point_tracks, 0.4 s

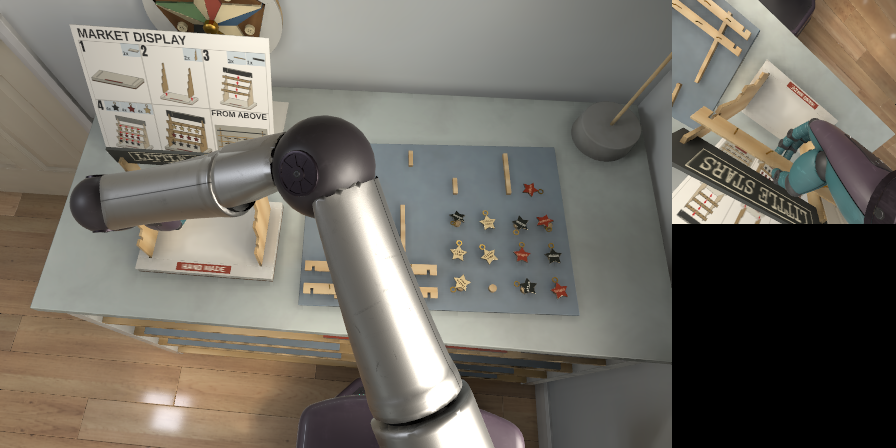R -280 -69 863, 9 -63 77, -1 77 63, 17, tips 15 30 124, 24 62 125, 6 62 125, -10 43 56, -22 41 51. Base. Camera 988, -4 -38 -92
0: (156.7, 227.2, 0.771)
1: (179.8, 176.8, 0.851)
2: (183.9, 193.6, 0.875)
3: (0.015, 0.030, 0.124)
4: (0.024, 0.062, 0.125)
5: (0.006, 0.062, 0.125)
6: (-0.010, 0.043, 0.056)
7: (-0.022, 0.041, 0.051)
base: (0.000, 0.000, 0.000)

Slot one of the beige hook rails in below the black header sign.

0: (159.9, 228.1, 0.780)
1: (183.1, 180.6, 0.864)
2: (185.4, 190.5, 0.878)
3: (0.018, 0.045, 0.120)
4: (0.023, 0.054, 0.123)
5: (0.006, 0.056, 0.122)
6: (-0.011, 0.042, 0.056)
7: (-0.021, 0.041, 0.052)
